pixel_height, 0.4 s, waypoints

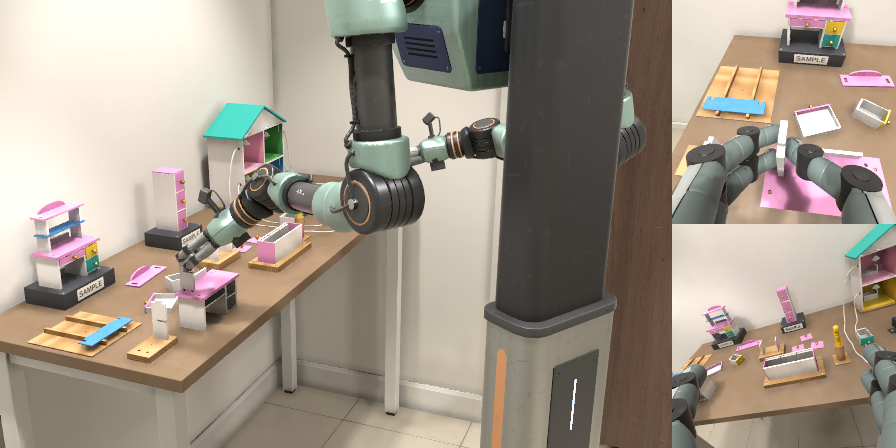R 106 438 1786, -94 26 23, 30 28 91, 126, tips 0 -75 146, 12 74 147, -12 74 147. L -282 544 1443, -72 65 23, 33 2 94, 0, tips 0 7 145, 12 -9 146, -12 -10 146. Base. Camera 682, 0 31 95, 100 1 0

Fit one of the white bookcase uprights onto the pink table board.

R383159244 L189264127500500500500t500472482i500523488m500524487 B500500500
